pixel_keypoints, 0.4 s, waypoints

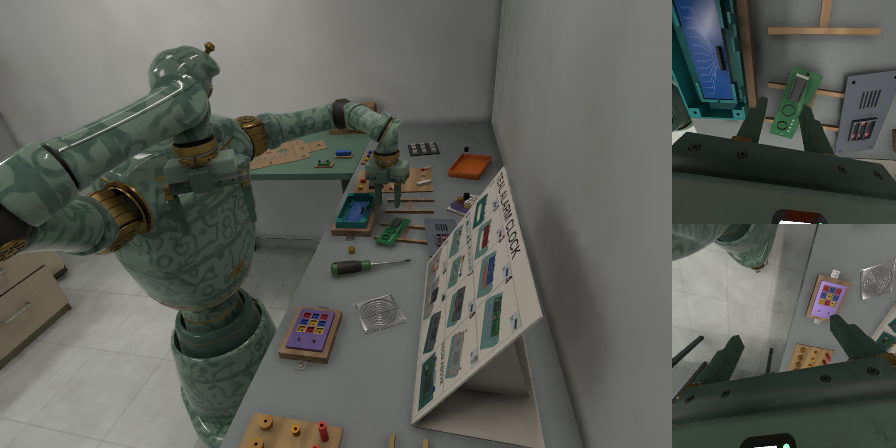R -211 -6 689, 11 85 52, 98 -19 10, 110. L 148 -63 1077, 11 85 52, 90 14 -41, 42. Base. Camera 1404, -12 -85 -51

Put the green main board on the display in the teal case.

R363401500 L555417497566478497549474498 B500500500
